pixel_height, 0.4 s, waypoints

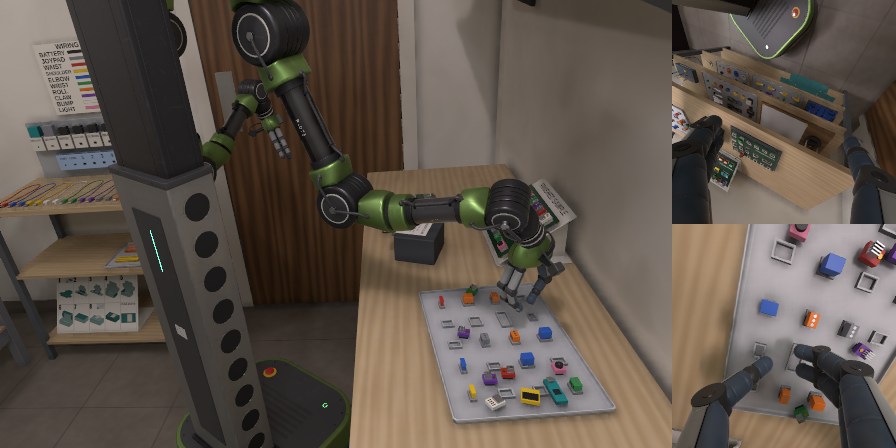R 325 610 809, -7 100 -2, -93 -7 -37, 23, tips 0 -21 146, 12 19 146, -12 19 146. L -219 491 1570, 36 88 -31, -6 36 93, 126, tips 0 75 145, 12 -74 147, -12 -74 147. Base. Camera 679, -4 44 90, 99 10 0

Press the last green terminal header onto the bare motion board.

R578360066499542498499t500500500i500500500m500500500 L286153187500500500500 B500500500
